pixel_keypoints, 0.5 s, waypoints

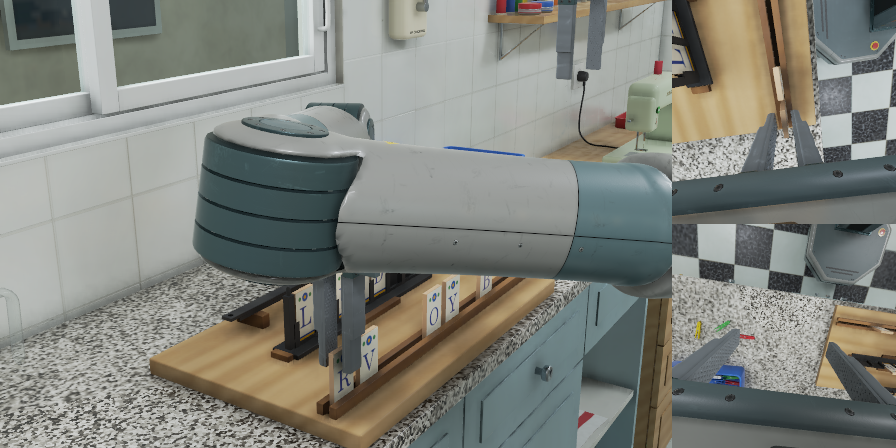R 412 -266 1437, 2 95 30, -58 26 -77, 128. L 5 153 978, 2 95 31, 81 16 -56, 22. Base. Camera 531, -2 -95 -30

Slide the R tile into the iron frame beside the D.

R745156500 L501555501511703507497697495 B500500500
